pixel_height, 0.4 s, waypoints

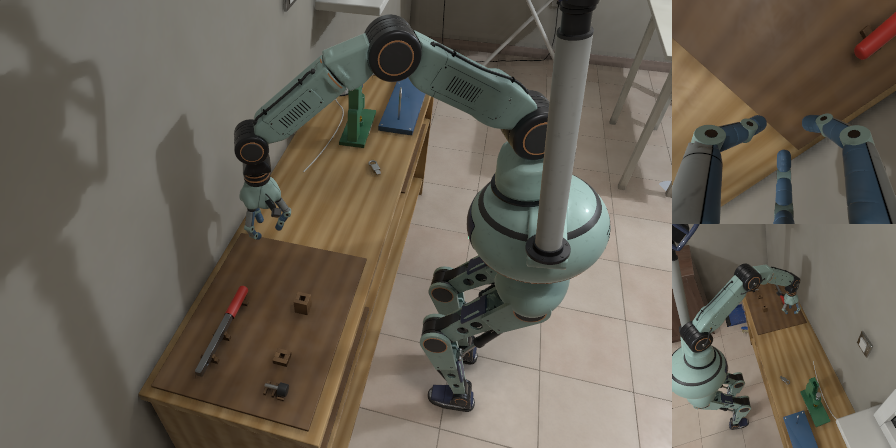R -192 909 930, 1 100 0, -100 1 -1, 47, tips 0 -31 147, 27 16 147, -27 16 146. Base. Camera 1018, -1 70 72, 100 2 0

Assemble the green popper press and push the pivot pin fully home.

R236277066500534501501i500499500m500499500 B500501500
